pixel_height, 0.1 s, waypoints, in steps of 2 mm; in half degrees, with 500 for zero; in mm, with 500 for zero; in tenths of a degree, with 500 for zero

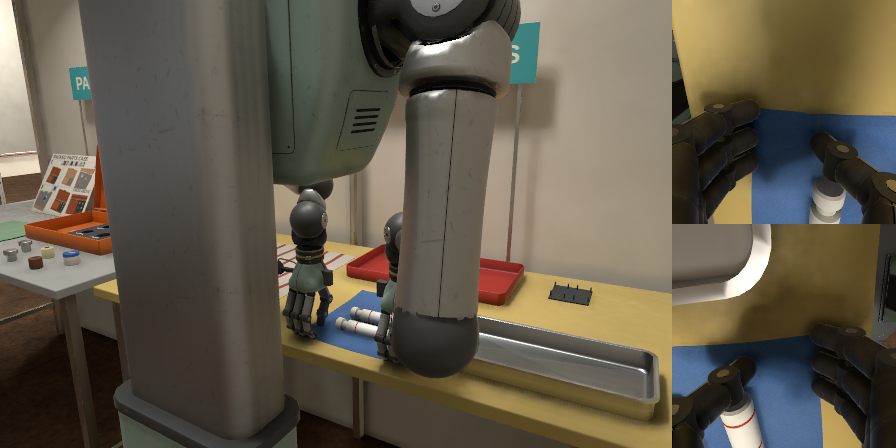R 122 464 845, 1 100 0, -57 0 -82, 41, tips 0 -30 145, 23 28 146, 0 28 146, -23 28 146. L -61 463 962, 0 100 0, 57 0 82, 39, tips 0 29 145, 23 -26 146, 0 -28 146, -23 -26 146. Base. Camera 1281, -1 24 97, 100 2 0

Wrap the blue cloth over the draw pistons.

R403350408500500500494t500503500i500496500m500497500r500498500 L311324409500499500494t500496500i500504500m500503500r500504500 B500500500
